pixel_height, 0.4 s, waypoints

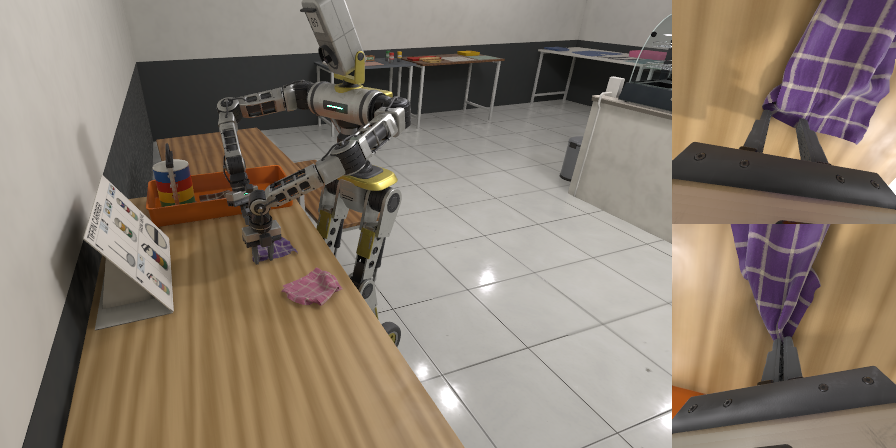R -320 733 1376, 16 97 -19, -68 -3 -73, 2. L -236 746 1151, -5 99 11, 89 -1 46, 36. Base. Camera 760, 0 48 88, 100 0 0

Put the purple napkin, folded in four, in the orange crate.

R248220028500500500502 L261252027500500500490 B500500500
